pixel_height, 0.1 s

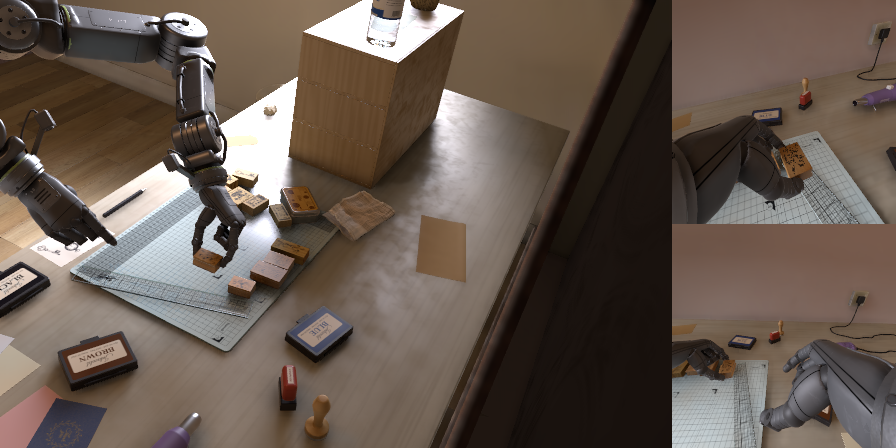R -262 614 758, 45 80 40, 66 0 -75, 37, tips 13 5 105, 12 73 105, 5 36 62, -8 34 55, -18 32 50. L -106 704 827, -21 85 -49, -93 -2 37, 24, tips 13 -14 104, 12 -63 105, 5 -38 53, -9 -35 47, -18 -35 43. Camera 789, 9 59 80, 99 -15 0

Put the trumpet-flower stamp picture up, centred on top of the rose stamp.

R099227175500500500501i500500500m500500500r500500500l500500499 L221259074501489500485t501480496i503520496m500500500r500500500l500500500
